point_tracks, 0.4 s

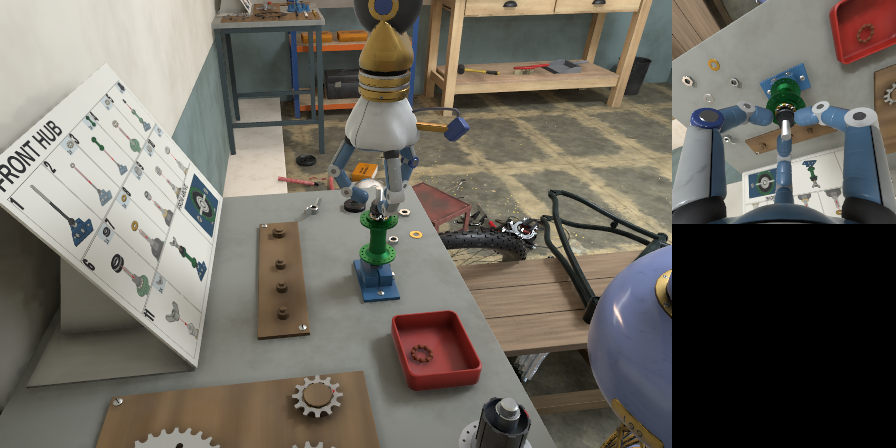R 58 -27 652, 1 85 53, -73 37 -57, 28, tips 0 -22 133, 19 10 132, -19 11 133. Base. Camera 451, -1 -85 -53
0: (381.6, 117.0, 0.588)
1: (389.6, 196.8, 0.666)
2: (365.6, 209.0, 0.638)
3: (0.000, -0.022, 0.133)
4: (0.019, 0.010, 0.132)
5: (-0.019, 0.011, 0.133)
base: (0.000, 0.000, 0.000)

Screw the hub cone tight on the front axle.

0: (381.6, 117.4, 0.588)
1: (374.4, 194.6, 0.672)
2: (382.1, 212.2, 0.632)
4: (0.019, 0.010, 0.133)
